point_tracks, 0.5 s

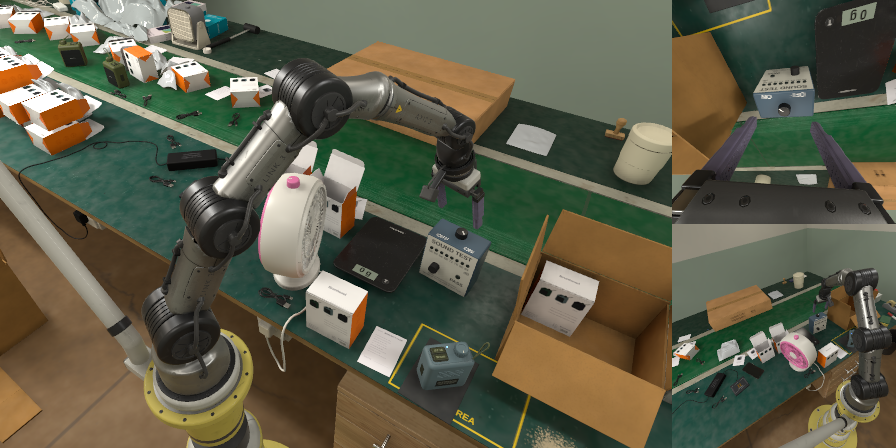R 257 -25 896, 27 56 78, -64 -50 58, 79. Camera 1552, 3 -74 -68
0: (455.2, 173.7, 0.802)
1: (478.5, 222.9, 0.867)
2: (439.7, 199.9, 0.925)

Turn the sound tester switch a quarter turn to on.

0: (443.2, 176.3, 0.785)
1: (474.4, 220.5, 0.851)
2: (435.2, 197.6, 0.910)
